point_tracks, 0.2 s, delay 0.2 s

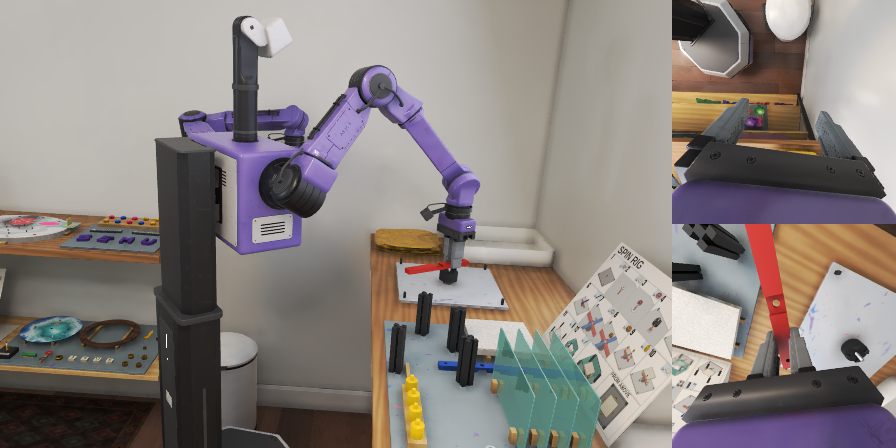R 303 98 1502, -5 96 28, -47 -27 84, 19. L -147 -149 1981, -5 96 29, 21 -27 94, 94. Base. Camera 666, 5 -96 -29
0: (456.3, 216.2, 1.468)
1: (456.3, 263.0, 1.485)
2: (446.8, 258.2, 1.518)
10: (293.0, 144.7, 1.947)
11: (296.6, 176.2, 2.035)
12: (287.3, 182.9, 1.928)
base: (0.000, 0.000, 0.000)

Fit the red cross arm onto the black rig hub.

0: (456.0, 206.9, 1.559)
1: (454.7, 249.7, 1.587)
2: (448.3, 248.0, 1.599)
